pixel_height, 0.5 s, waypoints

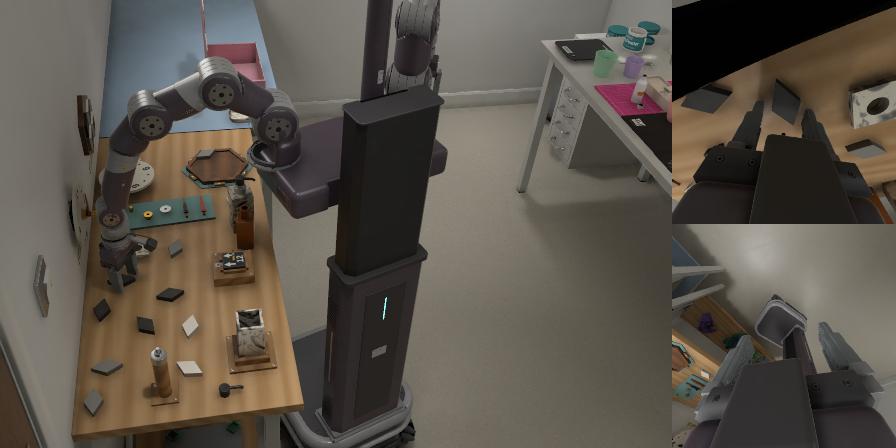R 287 1059 1859, 0 100 0, 97 0 -23, 94. L -479 1314 1311, 1 100 0, 34 -1 94, 56. Base. Camera 1336, 3 64 76, 100 -5 0

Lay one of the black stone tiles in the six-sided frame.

R416093277500500500500 L124278020500500500478 B500500500
